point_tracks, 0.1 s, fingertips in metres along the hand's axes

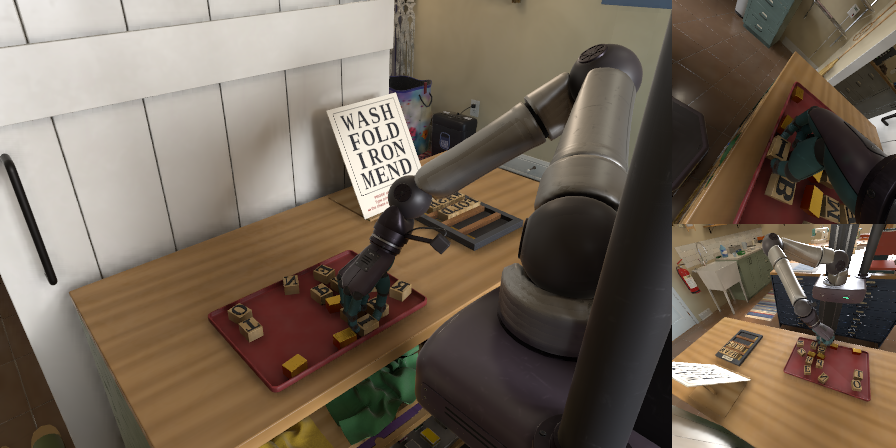R 56 175 924, 3 87 49, -79 32 -52, 19, tips 15 23 124, 15 72 125, 6 43 74, -10 40 66, -21 39 59. Base. Camera 636, -3 -87 -49
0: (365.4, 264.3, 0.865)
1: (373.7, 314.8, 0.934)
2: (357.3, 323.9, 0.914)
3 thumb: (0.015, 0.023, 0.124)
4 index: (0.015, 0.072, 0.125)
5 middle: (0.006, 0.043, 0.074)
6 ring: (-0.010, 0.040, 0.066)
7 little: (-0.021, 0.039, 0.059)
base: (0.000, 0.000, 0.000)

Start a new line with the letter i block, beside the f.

0: (365.4, 264.5, 0.865)
1: (370.4, 316.8, 0.930)
2: (360.7, 322.2, 0.918)
3 thumb: (0.016, 0.037, 0.121)
4 index: (0.016, 0.058, 0.122)
5 middle: (0.006, 0.043, 0.071)
6 ring: (-0.010, 0.040, 0.063)
7 little: (-0.020, 0.039, 0.056)
